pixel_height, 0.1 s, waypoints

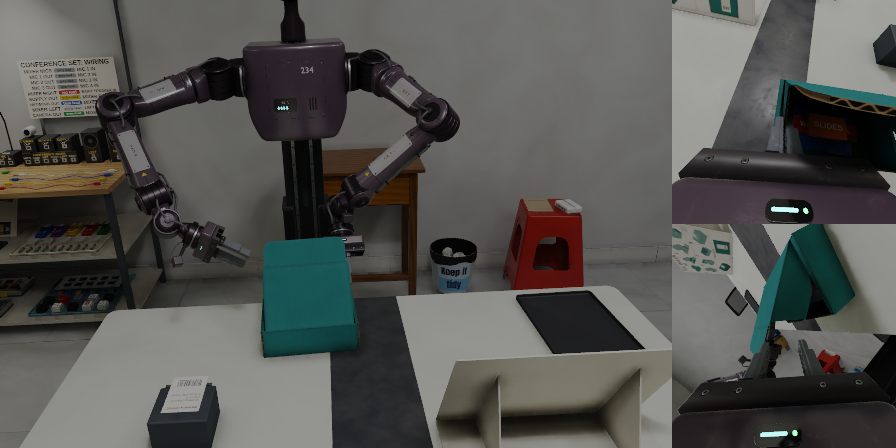R -268 627 1315, 87 49 0, -44 77 46, 40. L -2 711 1326, 7 72 -69, -99 -3 -13, 2. Base. Camera 846, -2 38 92, 100 4 0

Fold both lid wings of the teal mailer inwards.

R252251235543503450500 L346281132503500500498 B500500500
